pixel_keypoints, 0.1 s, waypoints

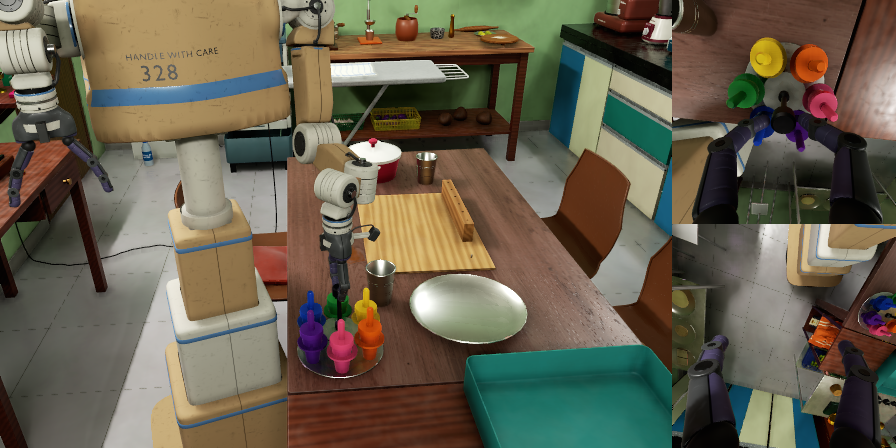R -468 -55 1003, 2 88 48, 94 -19 30, 126, tips 0 -74 146, 0 74 147. L 6 137 1249, 2 88 48, 23 46 -86, 32, tips 0 25 146, 0 -24 147. Base. Camera 882, -2 -88 -48

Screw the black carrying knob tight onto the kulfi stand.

R209350500180461500272440500 L501522500512603504492586496t500500500i500499500 B500500500
